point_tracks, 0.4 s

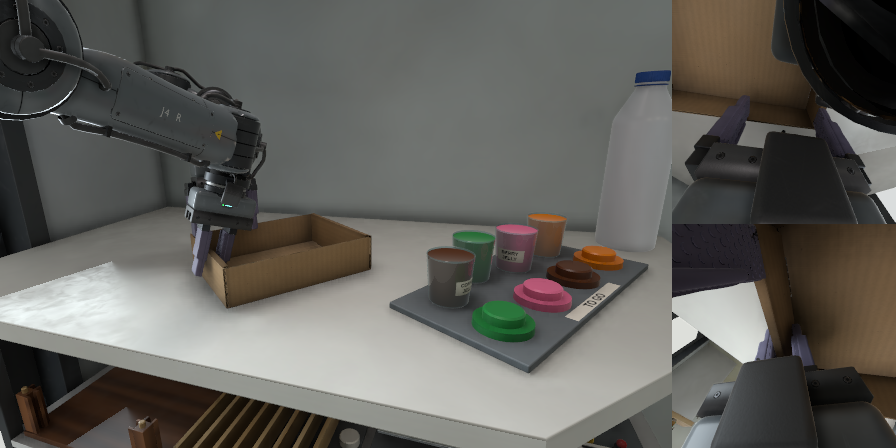R -205 70 634, -23 97 10, 82 14 56, 23. L -205 3 729, 6 98 16, -85 13 -51, 93. Base. Camera 265, -3 -96 -27
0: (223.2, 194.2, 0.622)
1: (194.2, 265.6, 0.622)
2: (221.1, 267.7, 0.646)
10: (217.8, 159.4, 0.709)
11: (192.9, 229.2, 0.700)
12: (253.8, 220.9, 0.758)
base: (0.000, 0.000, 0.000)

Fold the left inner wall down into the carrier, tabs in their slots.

0: (218.9, 193.0, 0.617)
1: (186.8, 265.7, 0.615)
2: (227.0, 266.8, 0.651)
10: (217.7, 150.1, 0.706)
11: (194.7, 220.7, 0.699)
12: (255.7, 211.2, 0.756)
